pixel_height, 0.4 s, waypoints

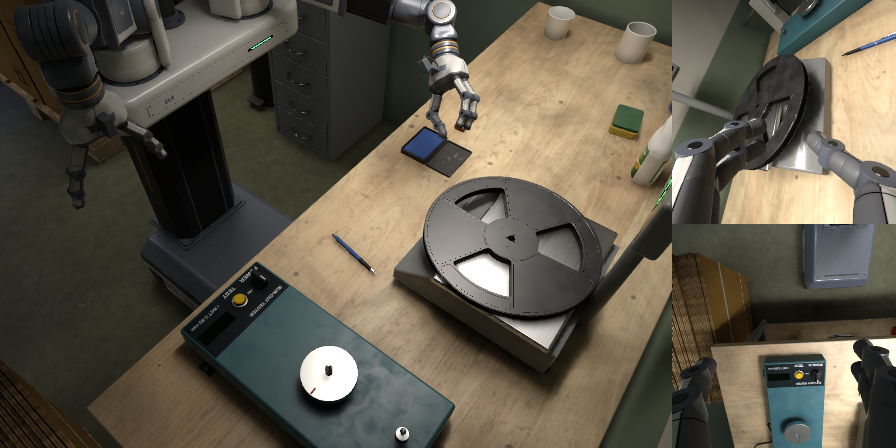R -346 586 578, 0 100 0, 63 0 78, 126, tips 0 -75 146, 12 74 147, -12 74 147. L 243 699 824, 8 46 -89, -58 74 34, 38, tips 0 31 145, 12 -24 146, -12 -24 146. Camera 897, 0 78 63, 100 0 0

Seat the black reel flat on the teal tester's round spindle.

L461161124488499445498t500497500i500498500m500498500
